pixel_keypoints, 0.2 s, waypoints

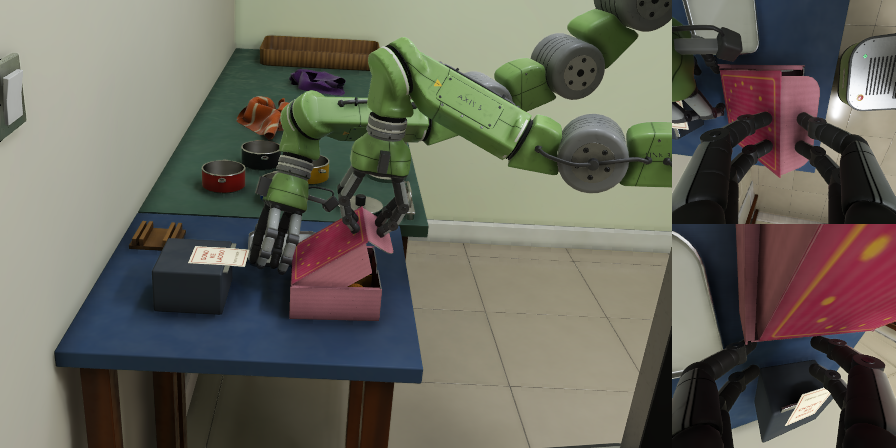R -114 62 1305, -27 96 -2, 26 5 -97, 60, tips 19 -38 147, 18 38 147, -18 38 147, -18 -38 147. L 52 -3 1242, -16 90 41, 99 13 9, 27, tips 19 22 147, 18 -21 147, -18 -21 147, -18 21 146. Base. Camera 652, 5 -91 -42

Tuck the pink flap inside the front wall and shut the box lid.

R454452501431550503439557499t500499500i500500500m500500500r500500500 L548394501546500502516492500t500500500i500501500m500500500r500498500 B500500500
